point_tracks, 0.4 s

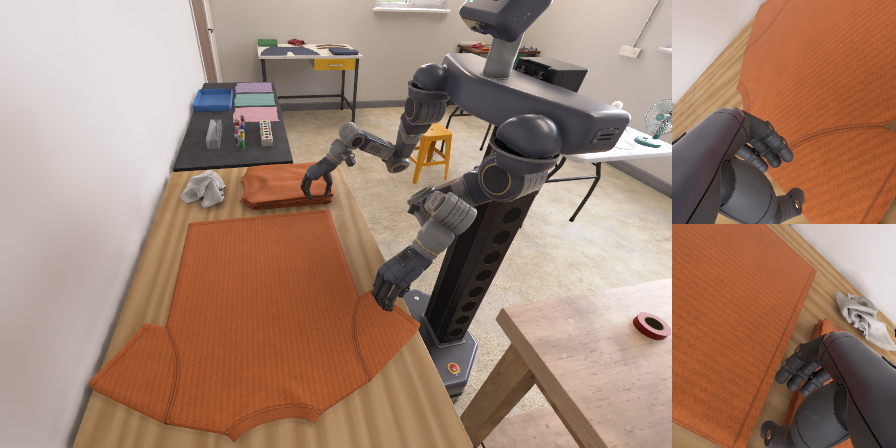R -63 -103 1128, -3 78 62, -98 11 -19, 39, tips 15 20 124, 21 74 125, 4 75 126, -12 75 122, -27 77 109. L 134 167 745, 3 84 54, 94 -20 26, 29, tips 16 -27 123, 21 -70 125, 4 -73 125, -12 -75 122, -27 -77 109. Base. Camera 1507, 4 -78 -62
0: (317.1, 163.6, 1.053)
1: (325.4, 193.3, 1.134)
2: (308.8, 194.8, 1.122)
3: (0.015, 0.020, 0.124)
4: (0.021, 0.074, 0.125)
5: (0.004, 0.075, 0.126)
6: (-0.012, 0.075, 0.122)
7: (-0.027, 0.077, 0.109)
10: (396.3, 254.0, 0.680)
11: (401.6, 291.6, 0.752)
12: (382.8, 297.0, 0.739)
13: (0.016, -0.027, 0.123)
14: (0.021, -0.070, 0.125)
15: (0.004, -0.073, 0.125)
16: (-0.012, -0.075, 0.122)
17: (-0.027, -0.077, 0.109)
base: (0.000, 0.000, 0.000)

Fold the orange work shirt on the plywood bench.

0: (320.9, 171.1, 1.066)
1: (328.7, 199.8, 1.146)
2: (312.3, 201.4, 1.135)
3: (0.015, 0.019, 0.124)
5: (0.004, 0.074, 0.126)
10: (408.1, 273.5, 0.711)
11: (410.9, 305.3, 0.790)
12: (388.2, 309.4, 0.778)
13: (0.015, -0.019, 0.124)
14: (0.021, -0.075, 0.125)
15: (0.004, -0.074, 0.125)
17: (-0.027, -0.076, 0.109)
